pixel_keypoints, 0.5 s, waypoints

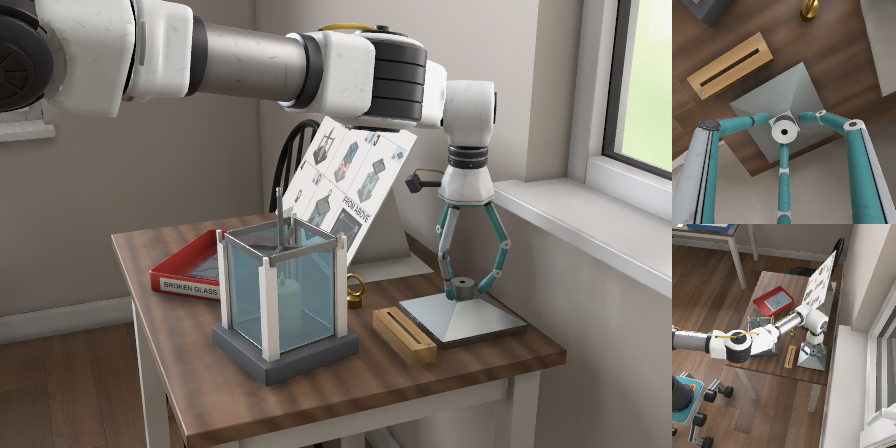R 201 99 1295, 1 94 35, 59 -28 75, 50, tips 0 -32 200, 27 15 199, -27 16 199. Base. Camera 605, -1 -94 -35

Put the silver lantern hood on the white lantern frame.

R627486500618595510628584490t500527493i471483491m529483491 B500500500
